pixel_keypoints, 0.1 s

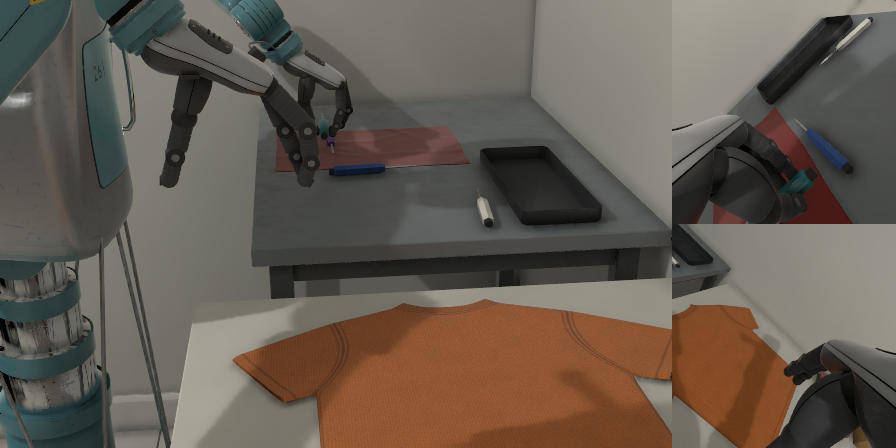R -87 -47 785, 3 92 38, 100 -5 6, 96, tips 15 -12 123, 21 106 124, 4 106 125. L -19 -165 1543, 3 92 38, -100 5 -3, 14, tips 15 -31 125, 22 -59 126, 4 -60 126. Base. Camera 1330, -3 -92 -38

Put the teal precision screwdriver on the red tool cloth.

R391215500335424500466415500 L483268521479369521491368520t502491498i499507498m500502499
